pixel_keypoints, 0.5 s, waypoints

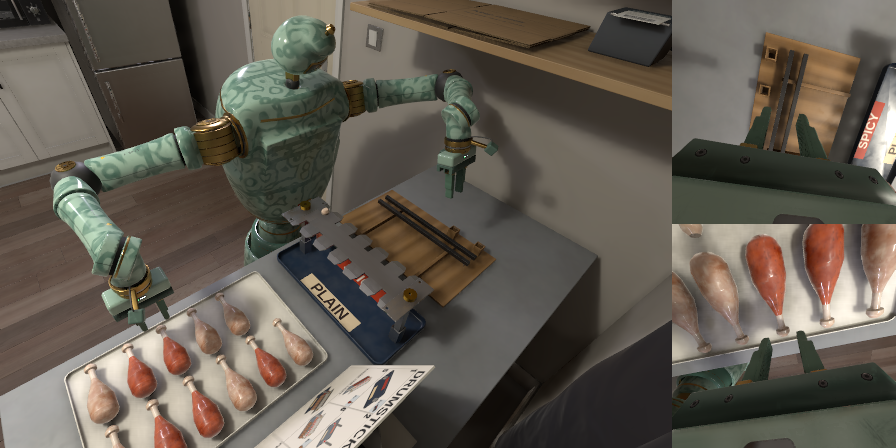R -399 208 740, -6 73 68, -76 41 -51, 36. L 332 -94 947, 11 85 52, -76 41 -51, 36. Base. Camera 754, 6 -73 -68

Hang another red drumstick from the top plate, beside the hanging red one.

R308610550 L620388500 B500500500
